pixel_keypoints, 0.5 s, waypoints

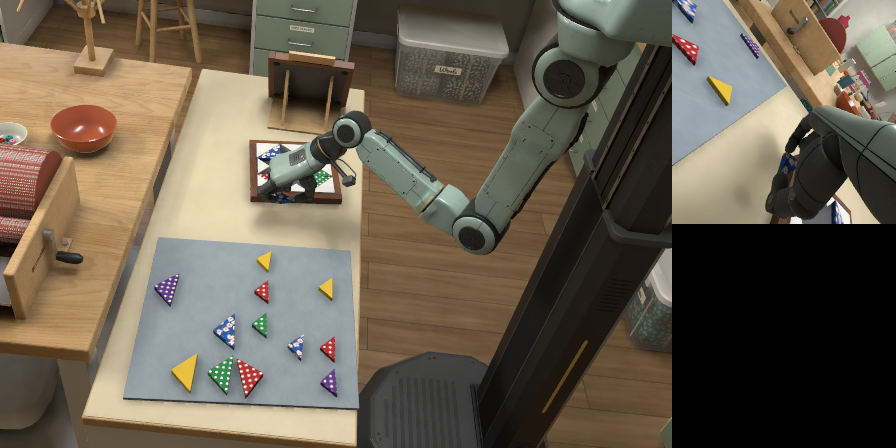R -120 -54 1668, -16 57 81, -98 3 -21, 22, tips 22 27 129, 22 84 131, 8 53 81, -13 50 71. Base. Camera 1169, 13 -72 -68

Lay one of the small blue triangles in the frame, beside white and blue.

R452362563447408558438413556t500502499i500497498m500500501r500500500 B500500500
